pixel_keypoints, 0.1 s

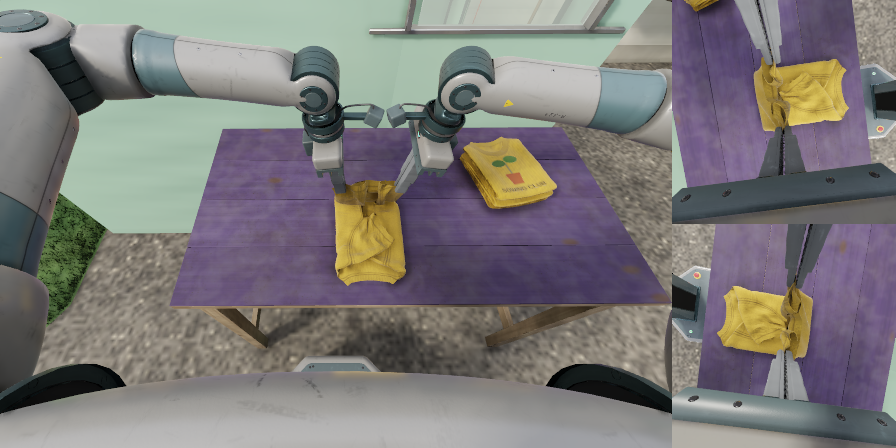R 146 -86 638, -16 47 87, 0 -88 47, 2. L 9 -85 637, 16 46 87, 0 88 -47, 4. Base. Head 0 58. Camera 650, 0 -53 -85

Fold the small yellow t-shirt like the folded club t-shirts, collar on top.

R590418473566473481565464476 L494417475503474481503464476 B500500500
